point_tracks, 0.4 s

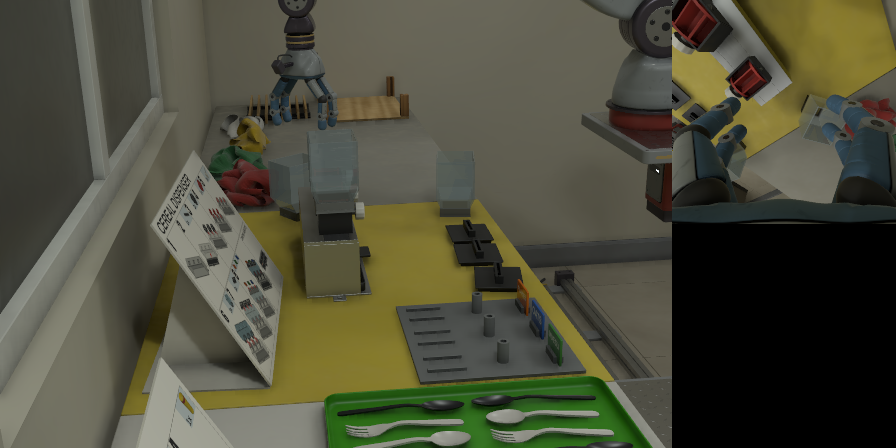R -67 -221 1840, 4 95 32, -84 -14 52, 96, tips 18 -56 147, 18 56 147, -18 56 147, -18 -56 147. Base. Camera 649, -4 -94 -33
0: (300.2, 61.6, 1.802)
1: (326.1, 120.8, 1.810)
2: (281.1, 116.4, 1.871)
3: (0.018, -0.056, 0.147)
4: (0.018, 0.056, 0.147)
5: (-0.018, 0.056, 0.147)
6: (-0.018, -0.056, 0.147)
base: (0.000, 0.000, 0.000)

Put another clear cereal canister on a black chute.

0: (292.9, 72.7, 1.919)
1: (312.5, 129.8, 1.918)
2: (279.2, 122.4, 2.000)
